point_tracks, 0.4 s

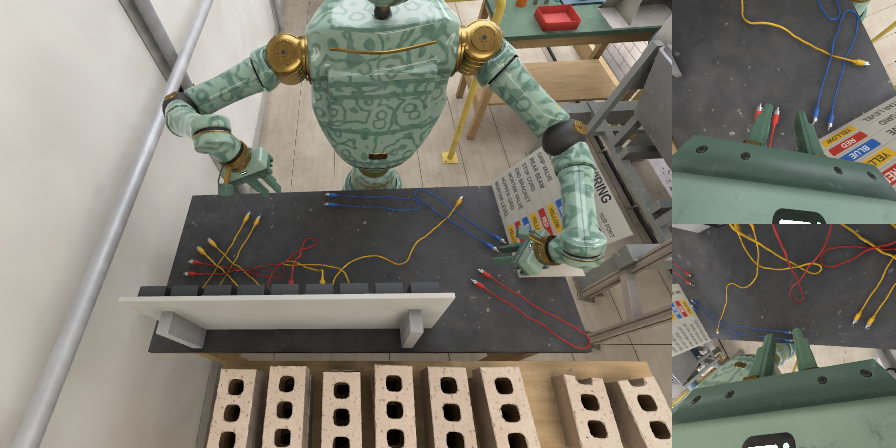R -165 -86 826, 41 46 79, -91 25 33, 26. L 447 84 884, -36 16 92, 62 -69 36, 32. Base. Camera 969, -7 -51 -86
0: (239.5, 160.3, 0.732)
1: (277.7, 186.5, 0.819)
2: (262.5, 191.6, 0.834)
10: (541.6, 250.3, 0.773)
11: (504.1, 247.3, 0.893)
12: (495.8, 261.2, 0.874)
base: (0.000, 0.000, 0.000)

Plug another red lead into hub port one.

0: (239.5, 160.3, 0.732)
1: (277.7, 186.4, 0.819)
2: (262.5, 191.6, 0.834)
10: (534.8, 258.9, 0.805)
11: (499.7, 254.8, 0.925)
12: (491.4, 268.3, 0.907)
